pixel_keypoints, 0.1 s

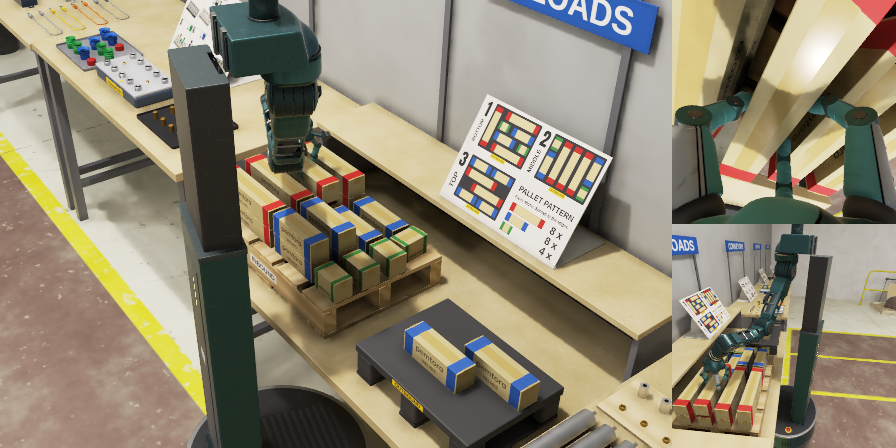R -110 -171 2538, 0 83 56, -81 33 -48, 67, tips 0 -50 152, 33 19 151, -33 19 151. Base. Camera 1520, -1 -83 -56

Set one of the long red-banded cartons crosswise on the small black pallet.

R461340491472390490452401493t500522495i486491495m514491496 B500500500
